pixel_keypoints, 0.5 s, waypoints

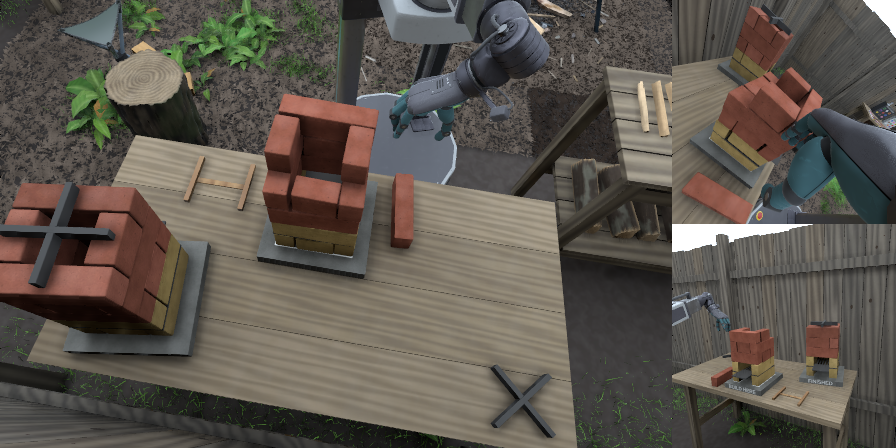R 163 -181 792, -4 44 90, -99 -10 0, 69, tips 15 6 122, 21 89 123, 4 90 123, -12 90 119, -28 91 104. Base. Camera 990, 4 -44 -90

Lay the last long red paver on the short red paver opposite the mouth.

R587395725592442698558437698t500500500i500500500m500500500r500500500l500500501 B500500500
